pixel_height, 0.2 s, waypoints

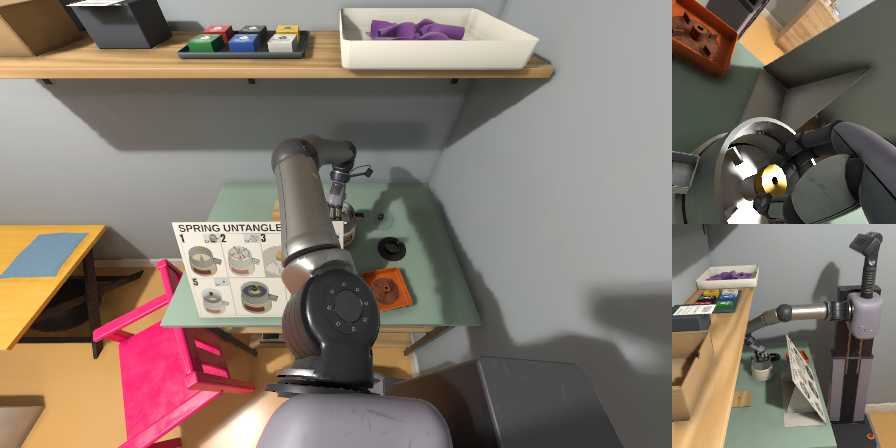R 8 576 497, 1 100 0, -33 0 -94, 23, tips 12 22 105, 20 57 105, 5 57 105, -8 34 55. Base. Head -86 52. Camera 693, 0 79 62, 100 0 0

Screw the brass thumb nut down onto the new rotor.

R338213117500571500484t502514496i499494499m500495498r500500497 B500500500
